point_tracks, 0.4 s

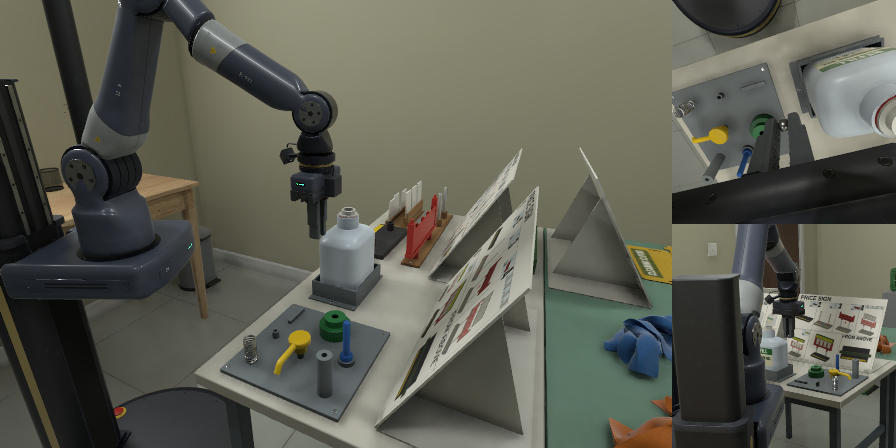R -36 13 733, 0 93 36, 45 -32 83, 12. Camera 450, 0 -93 -35
0: (315.6, 169.3, 0.690)
1: (312.6, 232.4, 0.720)
2: (320.7, 226.9, 0.746)

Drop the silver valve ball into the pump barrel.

0: (341.3, 135.3, 0.734)
1: (338.9, 195.3, 0.769)
2: (343.1, 192.8, 0.786)
